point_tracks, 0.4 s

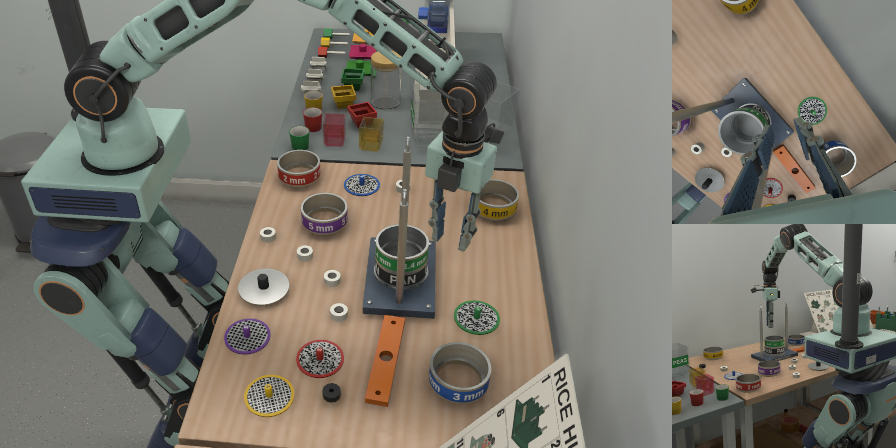R 201 15 1200, 2 76 65, 84 34 -42, 38. Base. Camera 934, -2 -77 -64
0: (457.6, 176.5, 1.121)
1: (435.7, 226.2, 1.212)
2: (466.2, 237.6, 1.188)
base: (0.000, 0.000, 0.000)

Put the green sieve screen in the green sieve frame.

0: (482.6, 226.6, 1.133)
1: (461.2, 274.6, 1.219)
2: (488.4, 283.5, 1.200)
